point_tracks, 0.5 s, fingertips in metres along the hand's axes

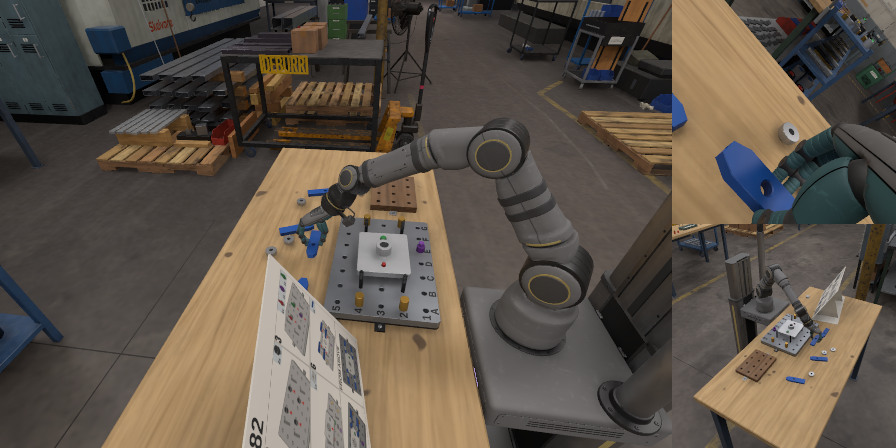R -60 48 887, 0 79 61, -100 -5 7, 23, tips 13 21 104, 17 57 105, 3 57 106. Base. Camera 633, -1 -79 -61
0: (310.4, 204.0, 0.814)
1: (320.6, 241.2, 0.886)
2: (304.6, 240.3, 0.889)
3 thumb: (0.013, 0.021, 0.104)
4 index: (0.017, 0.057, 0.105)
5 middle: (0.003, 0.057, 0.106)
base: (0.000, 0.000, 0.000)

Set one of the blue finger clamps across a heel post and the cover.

0: (355.6, 173.6, 0.823)
1: (359.5, 212.9, 0.895)
2: (348.9, 212.3, 0.897)
3 thumb: (0.014, 0.033, 0.101)
4 index: (0.017, 0.049, 0.103)
5 middle: (0.003, 0.053, 0.103)
